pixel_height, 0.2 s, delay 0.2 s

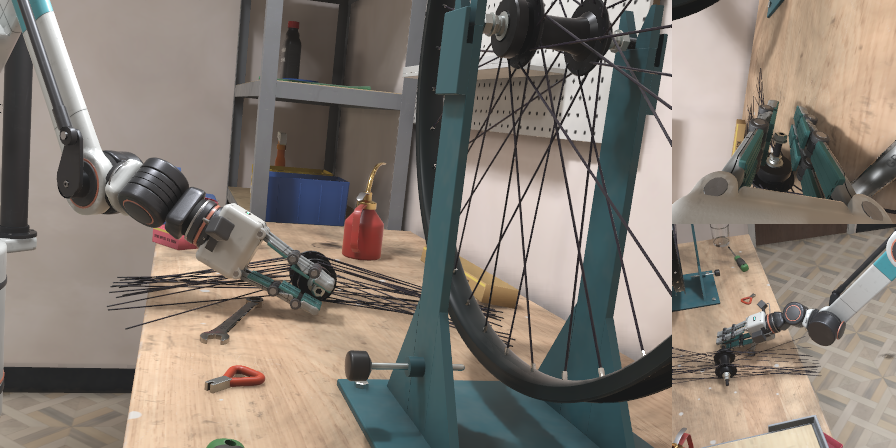R -8 238 936, 90 43 -7, -44 90 -6, 23. Camera 275, 1 15 99, 100 -10 0

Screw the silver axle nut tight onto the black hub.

R312290037501500492477
